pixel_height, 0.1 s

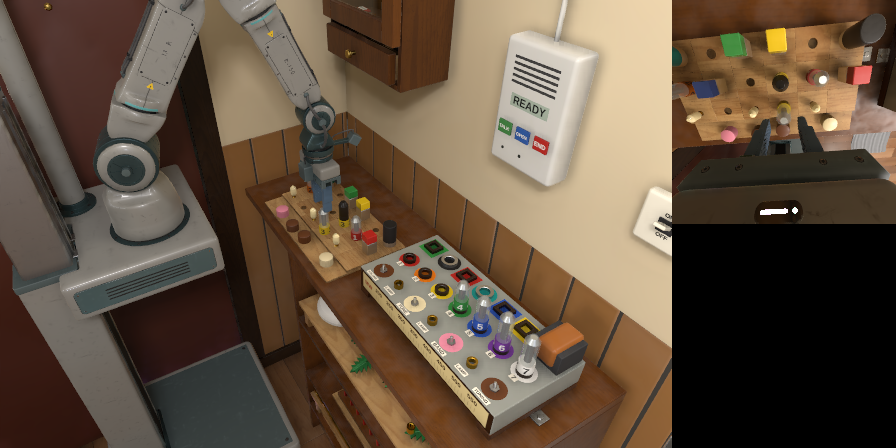R -63 678 970, 1 100 0, 48 0 -88, 38. Base. Camera 776, -3 61 79, 100 5 0

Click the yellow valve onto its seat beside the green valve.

R322205087 B500500500
